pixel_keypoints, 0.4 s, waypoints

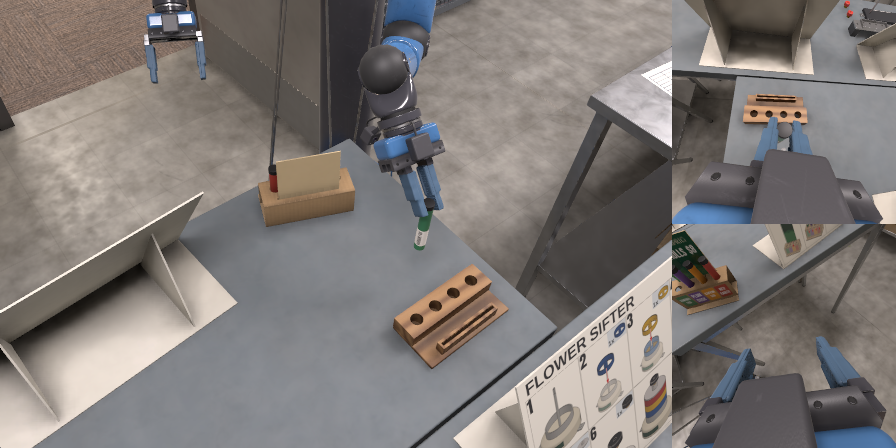R -328 -309 1281, 9 99 11, -99 11 -12, 88. L 146 -29 983, 33 93 17, -87 36 -33, 20. Base. Camera 1853, 2 -63 -78

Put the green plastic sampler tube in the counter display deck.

L531263579534370576553364570 B500500500
